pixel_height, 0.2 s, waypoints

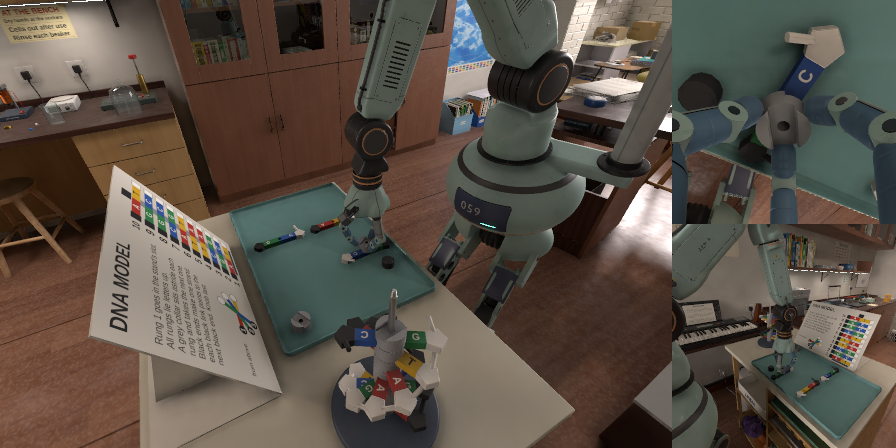R 47 477 573, 0 100 0, -45 0 89, 31, tips 0 -24 146, 20 12 146, -21 12 147. Base. Camera 520, -3 60 80, 100 5 0

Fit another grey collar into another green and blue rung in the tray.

R366240040500500500485t500504499i495496498m505497498 B500500500
